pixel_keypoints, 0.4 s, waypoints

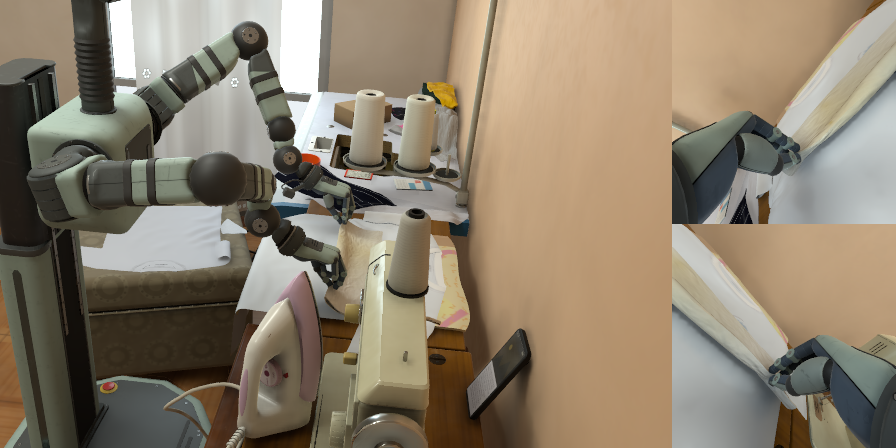R -6 122 1417, 26 87 42, 96 -18 -21, 0, tips 12 33 105, 21 43 105, 5 44 105, -8 36 47. L 21 -12 1682, 26 88 40, -96 18 22, 0, tips 13 -30 105, 20 -40 105, 4 -40 105, -9 -36 47. Camera 811, 6 -89 -45

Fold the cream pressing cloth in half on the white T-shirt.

R466526512479600510490597509t502514495i498493498m500495498r500500500 L482438509492504509502500508t501487495i498505498m500506496r500500500
